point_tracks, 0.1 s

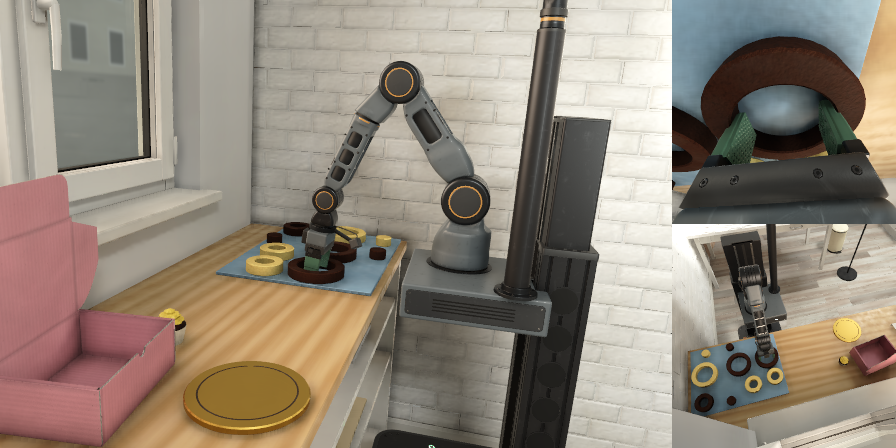R -53 112 1427, -18 95 26, -27 21 -94, 76. Base. Camera 475, 5 -97 -23
0: (322.8, 222.3, 1.396)
1: (320.4, 260.0, 1.472)
2: (309.5, 270.2, 1.382)
base: (0.000, 0.000, 0.000)

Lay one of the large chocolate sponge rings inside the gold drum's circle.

0: (322.8, 220.8, 1.395)
1: (320.5, 258.6, 1.472)
2: (309.5, 268.8, 1.381)
